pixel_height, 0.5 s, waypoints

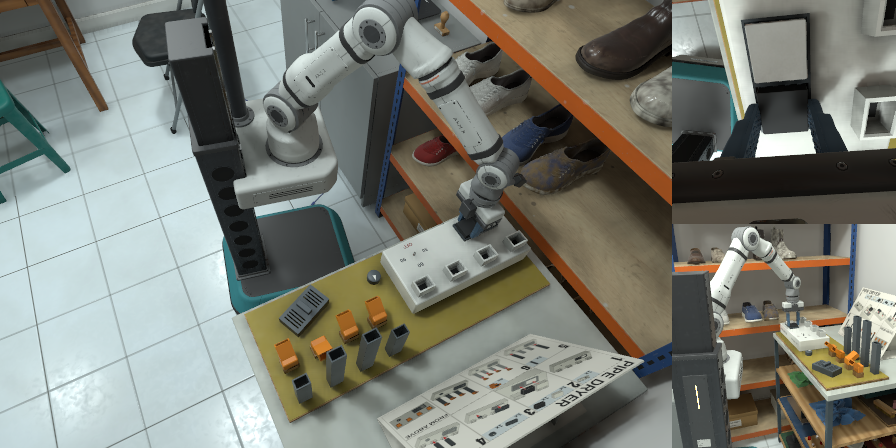R 352 947 601, 0 100 0, 45 0 -89, 43. Base. Camera 1044, 2 84 53, 100 -2 0

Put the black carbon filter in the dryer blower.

R468224096500500500512 B500500500
